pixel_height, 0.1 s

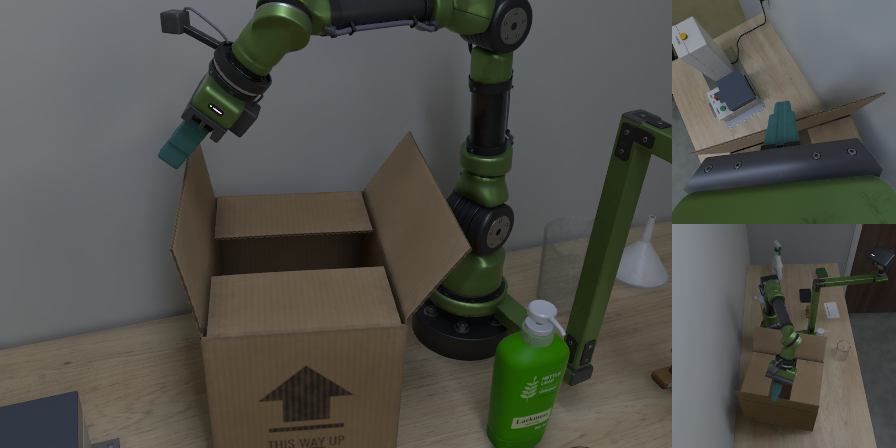R -190 343 721, -63 77 8, 5 -7 100, 0. Camera 742, 1 52 85, 100 -2 0

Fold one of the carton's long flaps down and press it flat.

R153167371500496501501
